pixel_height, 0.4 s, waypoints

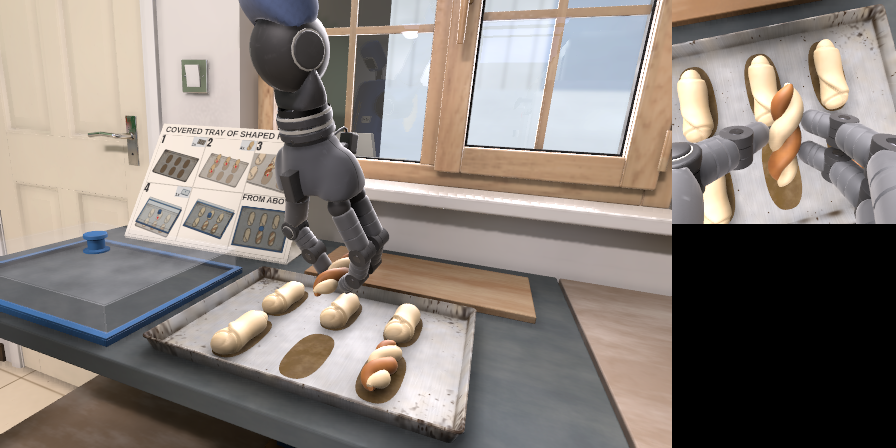R 11 177 483, 22 93 28, 80 -1 -61, 25, tips 0 -24 176, 15 24 177, -15 24 177. Base. Camera 281, 1 24 97, 100 -5 0

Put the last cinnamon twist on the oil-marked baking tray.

R309298077498474491485t500505498i500496499m500496499 B500500500
